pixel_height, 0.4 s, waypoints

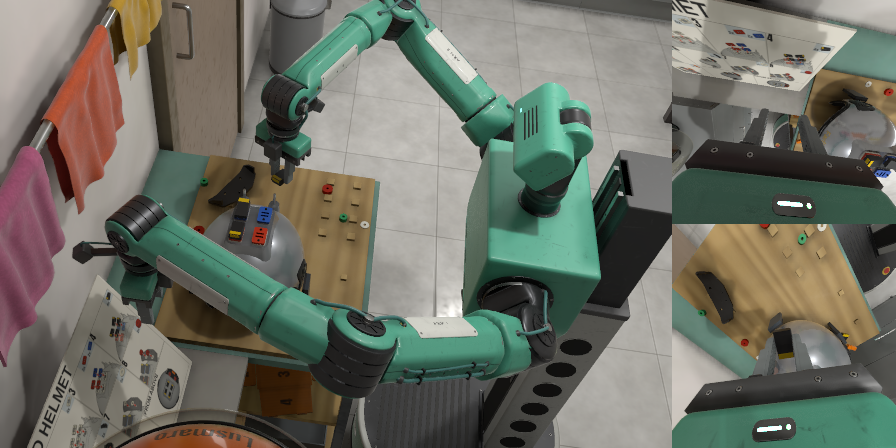R -11 1094 1077, 1 100 0, 82 -1 -58, 25. L -215 1038 689, 0 100 0, 11 0 99, 45. Base. Camera 1350, 7 75 65, 100 -10 0

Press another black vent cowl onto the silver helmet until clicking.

R265199313500457500490 L151304312 B500500500
